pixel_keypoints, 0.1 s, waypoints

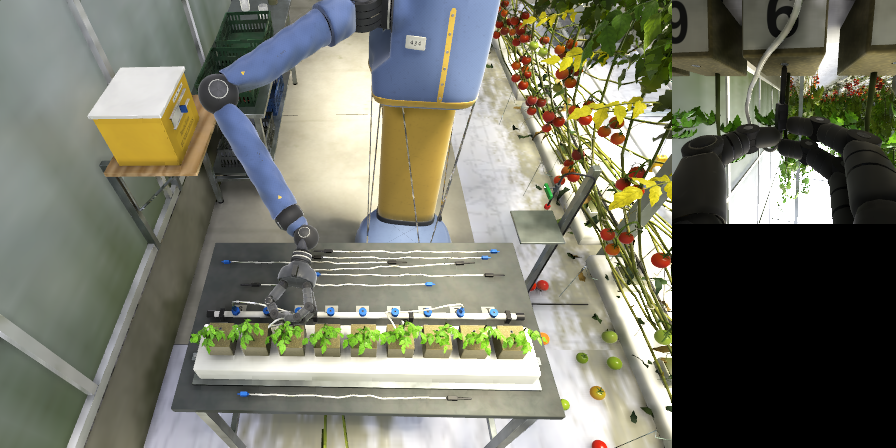R -134 271 1149, -17 87 -46, 98 10 -17, 1, tips 0 -16 159, 15 12 160, -15 4 160. Base. Camera 2056, -4 -64 -77

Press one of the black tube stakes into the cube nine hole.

R461585508449644503453646505t500506497i500495498m500497498 B500501500
